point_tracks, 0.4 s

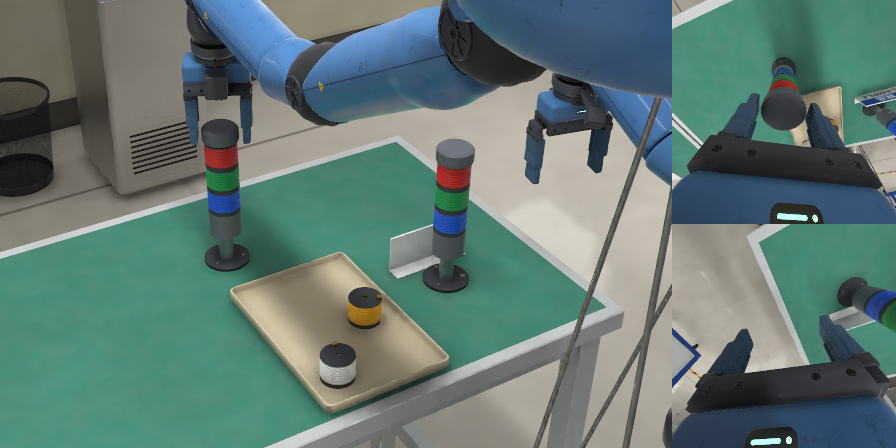R 342 -85 1679, -1 83 56, -95 17 -27, 94. L -171 -135 1658, -1 83 56, 100 -2 4, 66. Base. Camera 1045, 1 -83 -56
0: (573.3, 94.8, 1.612)
1: (596.9, 160.5, 1.694)
2: (528.9, 172.4, 1.664)
10: (215.2, 58.1, 1.591)
11: (248.8, 131.4, 1.660)
12: (190.3, 132.3, 1.657)
base: (0.000, 0.000, 0.000)

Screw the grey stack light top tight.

10: (215.0, 58.1, 1.591)
11: (235.5, 130.1, 1.663)
12: (203.1, 133.6, 1.653)
